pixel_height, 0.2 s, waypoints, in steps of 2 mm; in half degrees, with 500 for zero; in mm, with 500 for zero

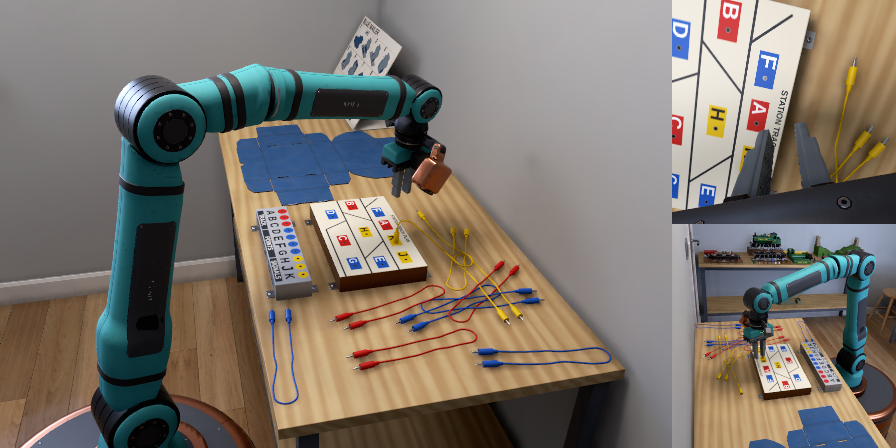R 155 679 1309, -7 99 10, 78 -1 63, 22. Camera 1604, 0 51 86, 100 -1 0

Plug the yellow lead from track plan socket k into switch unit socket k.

R419191452524527515500
